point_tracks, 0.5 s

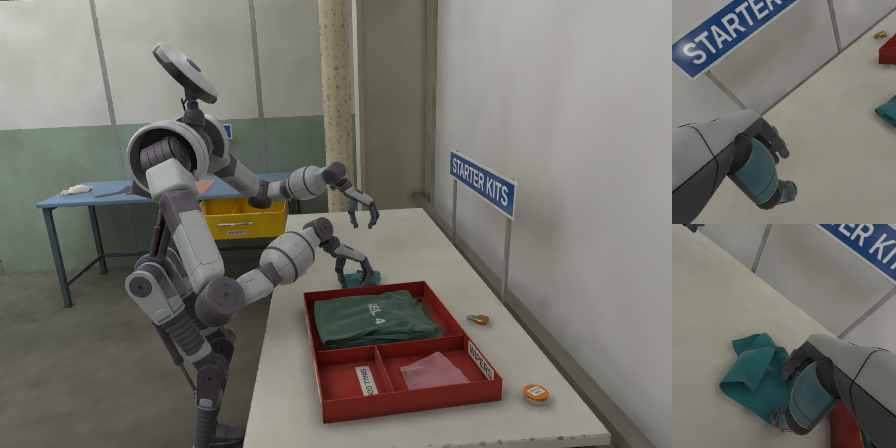R 65 213 1732, 8 95 30, 98 -13 15, 46, tips 21 24 153, 30 92 154, 6 91 154. L 117 1 2054, 5 96 29, -99 1 13, 40, tips 21 -28 153, 30 -88 155, 6 -88 155. Base. Camera 1539, -4 -96 -29
0: (350.5, 250.8, 1.696)
1: (343.9, 282.9, 1.727)
2: (361.7, 280.2, 1.737)
3: (0.021, 0.024, 0.153)
4: (0.030, 0.092, 0.154)
5: (0.006, 0.091, 0.154)
10: (361.2, 196.3, 2.019)
11: (355.1, 223.4, 2.058)
12: (369.0, 223.2, 2.050)
13: (0.021, -0.028, 0.153)
14: (0.030, -0.088, 0.155)
15: (0.006, -0.088, 0.155)
base: (0.000, 0.000, 0.000)

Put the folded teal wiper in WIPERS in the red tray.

0: (350.5, 252.3, 1.697)
1: (344.0, 284.4, 1.728)
2: (361.7, 281.6, 1.738)
3: (0.022, 0.025, 0.153)
4: (0.030, 0.091, 0.154)
14: (0.030, -0.089, 0.155)
